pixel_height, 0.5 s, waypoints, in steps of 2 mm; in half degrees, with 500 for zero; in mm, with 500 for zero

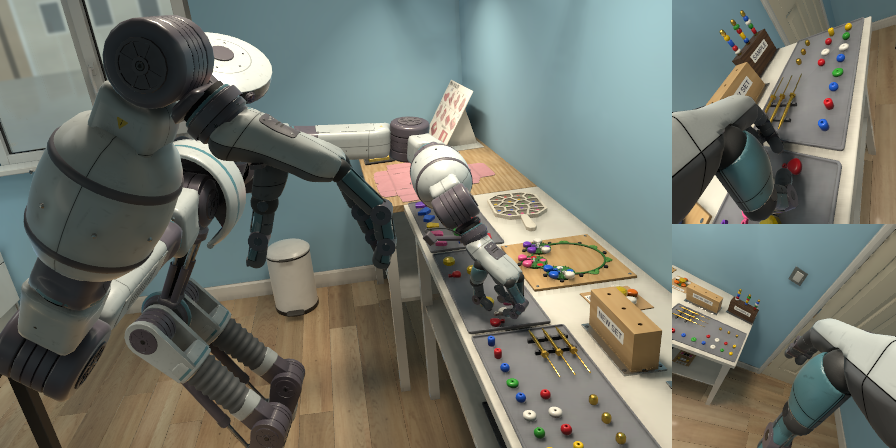R -55 247 543, 0 100 0, 99 0 -15, 119, tips 21 -14 152, 30 130 154, 6 130 155. L 270 668 1021, 0 100 0, -68 -1 73, 13, tips 24 -35 133, 26 -82 135, 9 -54 92. Camera 1546, -5 37 93, 99 13 0

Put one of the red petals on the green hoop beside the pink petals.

R316249650t500500500i500500500m500500500 L496321430500501500493t500495500i500505500m500500500
